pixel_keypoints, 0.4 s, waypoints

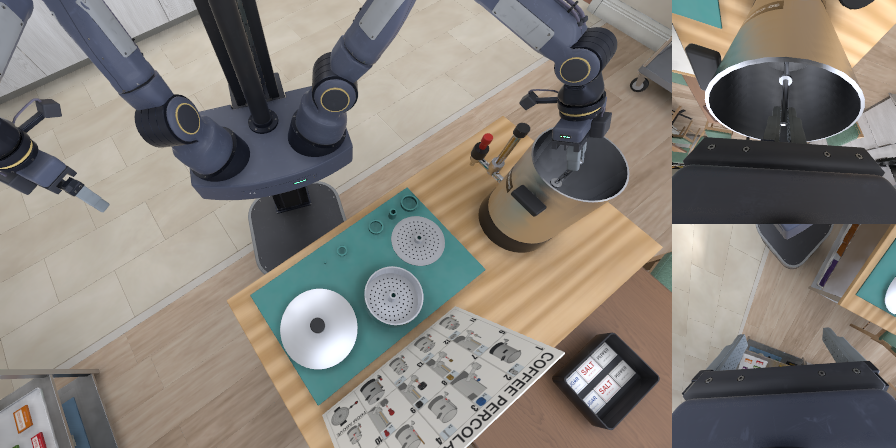R -496 -58 624, 3 41 91, 91 37 -20, 110. L 499 -130 681, 41 64 65, 66 -70 28, 9. Base. Camera 872, -3 -40 -91

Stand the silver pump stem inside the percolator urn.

R184398500 L737338516736405512731415516 B500500500
